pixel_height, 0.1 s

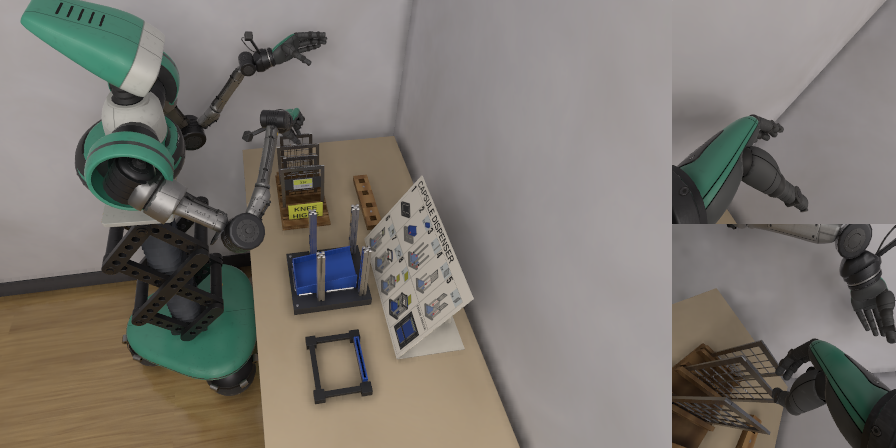R -100 975 1223, 43 88 19, -22 -10 97, 18, tips 15 30 124, 24 63 125, 6 63 125, -10 40 66, -21 39 59. L -44 773 1406, 92 -3 -38, -36 28 -89, 96, tips 15 12 123, 21 -106 124, 4 -106 125, -13 -107 122, -28 -104 102. Base. Camera 1209, 2 75 66, 100 -3 0

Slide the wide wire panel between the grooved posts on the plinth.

R296137229500500500501t500500500i500500500m500500500r500500500l500500500 L314048436 B500500500
